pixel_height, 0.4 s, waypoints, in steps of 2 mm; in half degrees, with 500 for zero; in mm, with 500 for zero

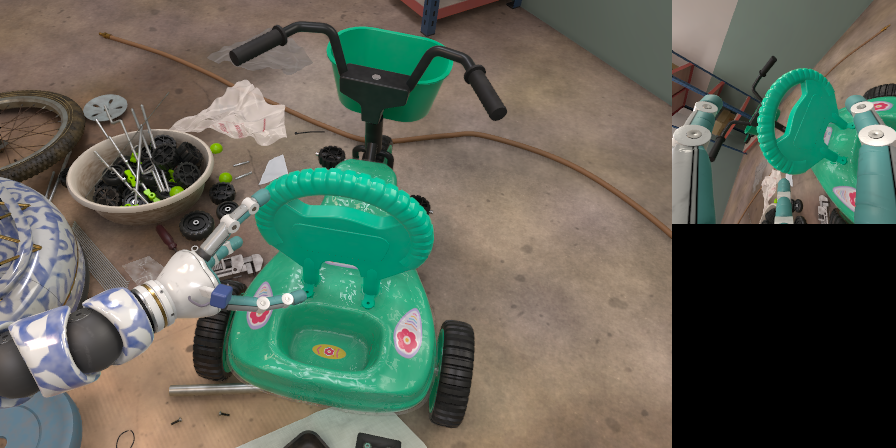R -96 605 480, 73 15 67, -4 98 -18, 142, tips 0 -82 147, 71 41 147, -71 41 147. Camera 1136, 0 76 65, 100 -1 0

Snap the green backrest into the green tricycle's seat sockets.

R260247266500500500500t500501500i500500500m500500500
